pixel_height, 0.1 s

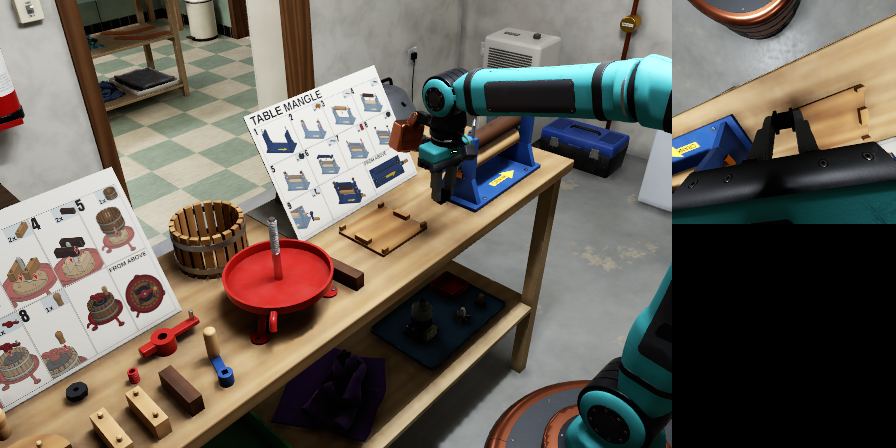R 202 658 1109, 0 100 0, -82 0 -57, 27. Base. Camera 765, -2 55 84, 100 4 0

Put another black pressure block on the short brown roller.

R447158174500496500473 B500500500
